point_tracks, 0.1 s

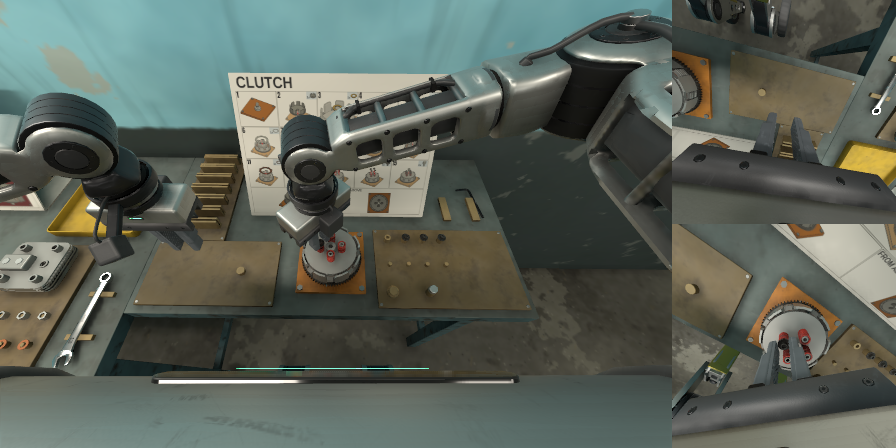R -31 29 458, 0 54 84, 70 -61 39, 15. L -250 30 409, 0 54 84, -100 -1 0, 22. Base. Head 0 57. Camera 494, 0 -54 -84
0: (313.4, 198.1, 0.357)
1: (311.4, 244.4, 0.451)
2: (325.1, 232.4, 0.465)
10: (136.3, 195.3, 0.308)
11: (172.5, 241.0, 0.409)
12: (197.5, 241.3, 0.409)
base: (0.000, 0.000, 0.000)
head: (-0.002, 1.000)

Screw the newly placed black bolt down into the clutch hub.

0: (313.5, 198.1, 0.357)
1: (314.0, 242.1, 0.454)
2: (322.8, 234.5, 0.463)
10: (136.3, 195.4, 0.308)
11: (172.6, 241.1, 0.409)
12: (197.6, 241.3, 0.409)
head: (0.000, 0.998)
